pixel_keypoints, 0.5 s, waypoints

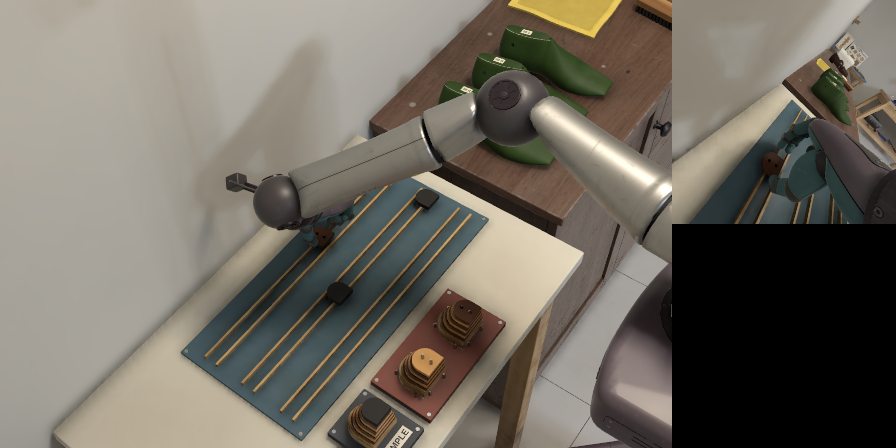R -24 6 1496, 7 60 80, 48 -72 50, 42, tips 15 19 124, 24 75 125, 7 75 125, -10 40 66, -22 39 60. Base. Camera 1211, -6 -62 -78

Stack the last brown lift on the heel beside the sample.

R480448512476536510496494512t500500500i500500500m500500500r500501500l501499500 B500500500
